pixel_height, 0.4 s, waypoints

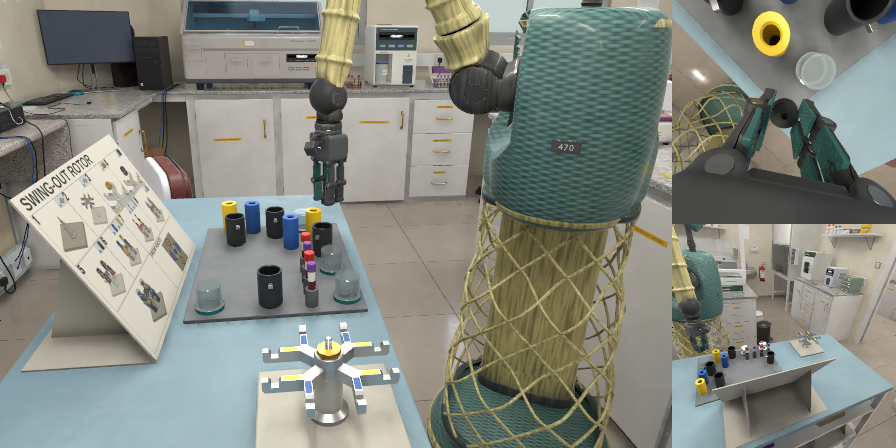R -16 378 1152, 0 100 0, -65 0 76, 31. Camera 475, 0 37 93, 100 -1 0

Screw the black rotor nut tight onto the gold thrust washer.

R327172168500485500469
